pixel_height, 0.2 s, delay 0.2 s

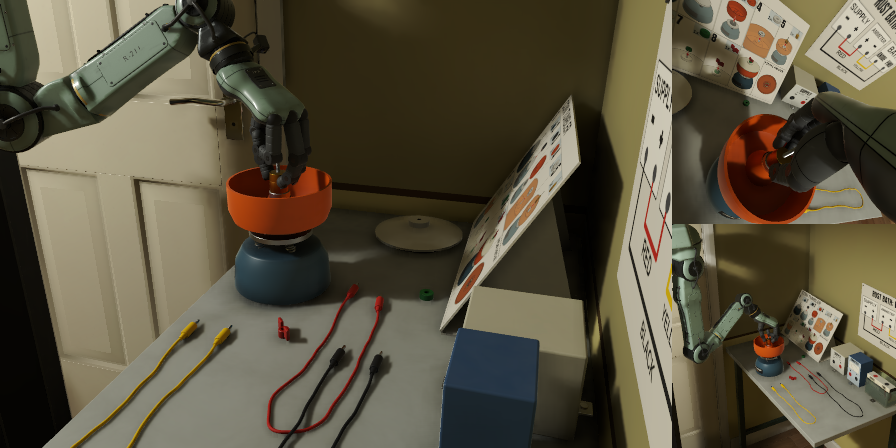R -88 294 911, -1 100 0, 76 0 -66, 22, tips 19 33 149, 31 73 151, 8 75 151, -13 49 80. Base. Camera 485, 0 38 92, 100 1 0

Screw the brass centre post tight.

R278171190500511500481t503530490i498487495m499487493r500500494 B500500500
